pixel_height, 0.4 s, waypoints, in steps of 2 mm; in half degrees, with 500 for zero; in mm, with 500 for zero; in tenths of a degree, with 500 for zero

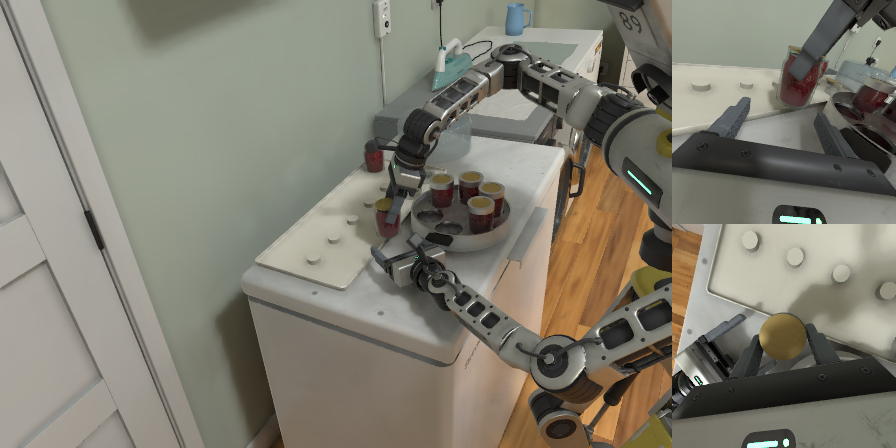R 52 666 1083, -37 93 -1, -2 0 100, 59. L 57 722 1022, -40 9 91, 92 0 40, 90. Base. Camera 1619, -6 54 84, 99 10 0

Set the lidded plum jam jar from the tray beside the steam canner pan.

R397236461500480500489 L394244448 B500500500
